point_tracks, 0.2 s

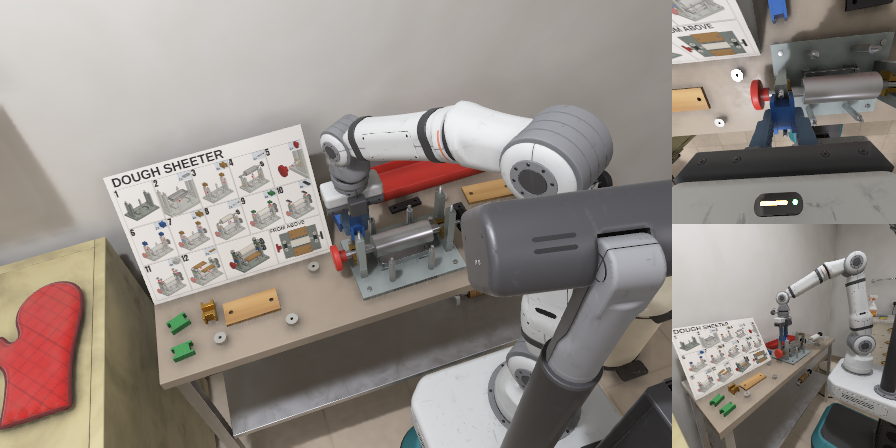R 40 4 1032, 10 65 75, 95 -28 11, 26. Base. Camera 1697, -10 -65 -75
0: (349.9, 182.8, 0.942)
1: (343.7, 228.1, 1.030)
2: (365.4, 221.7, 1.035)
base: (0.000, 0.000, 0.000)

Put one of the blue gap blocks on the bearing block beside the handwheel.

0: (350.6, 188.9, 0.955)
1: (350.5, 231.4, 1.044)
2: (359.9, 228.6, 1.046)
